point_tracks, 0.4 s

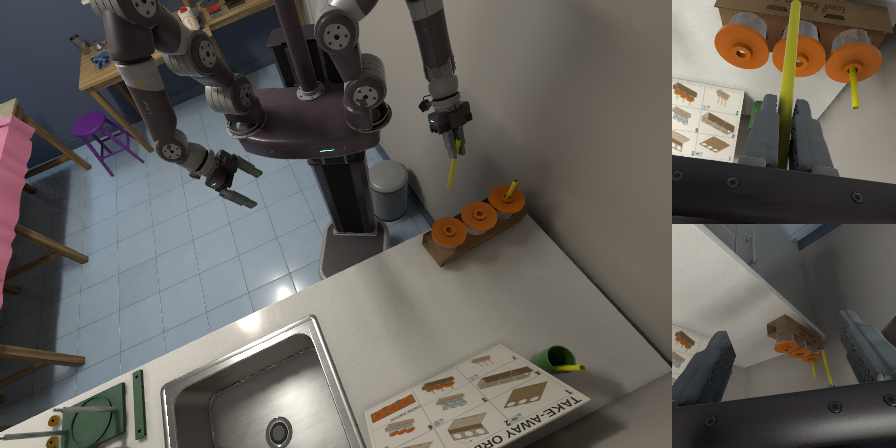R -228 -99 869, 68 37 63, 3 -87 49, 94. L 329 -197 858, 36 82 45, 90 -43 6, 15. Base. Camera 998, -18 -49 -85
0: (212.6, 165.9, 0.793)
1: (249.3, 204.5, 0.842)
2: (255.8, 170.8, 0.897)
10: (446.8, 107.8, 0.805)
11: (461.2, 148.4, 0.859)
12: (449.9, 153.7, 0.857)
base: (0.000, 0.000, 0.000)

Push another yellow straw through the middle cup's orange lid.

0: (212.6, 165.9, 0.793)
1: (249.4, 204.5, 0.842)
2: (255.8, 170.8, 0.897)
10: (447.0, 108.3, 0.806)
11: (460.8, 149.0, 0.860)
12: (450.3, 153.9, 0.858)
